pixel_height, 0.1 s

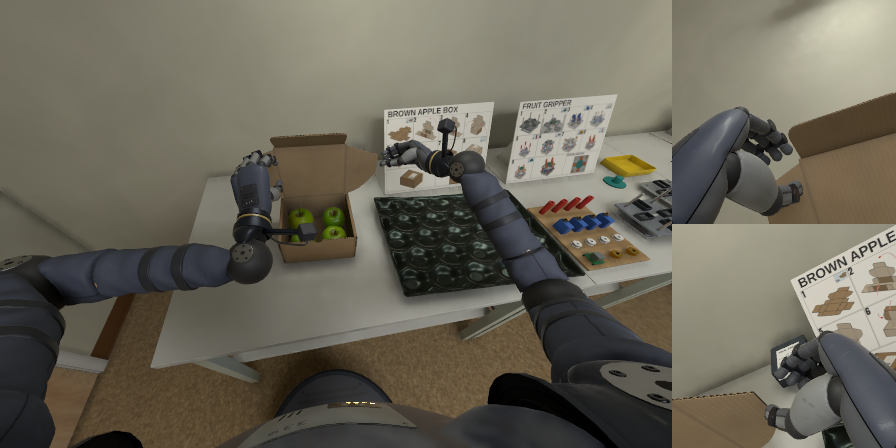R 146 381 571, -86 45 24, 27 0 96, 31, tips 15 24 125, 21 70 126, 4 70 125, -12 71 122, -28 73 109. L -136 313 410, 9 44 89, 26 85 -45, 31, tips 15 -24 124, 21 -69 126, 4 -70 125, -13 -71 122, -28 -72 109. Camera 608, 0 77 64, 100 0 0

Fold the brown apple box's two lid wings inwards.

R385157227500500500501t500500500i500500500m501500500r500500500l500500500 L259174294490505486501t500500500i500499500m500499500r500500500l500500500
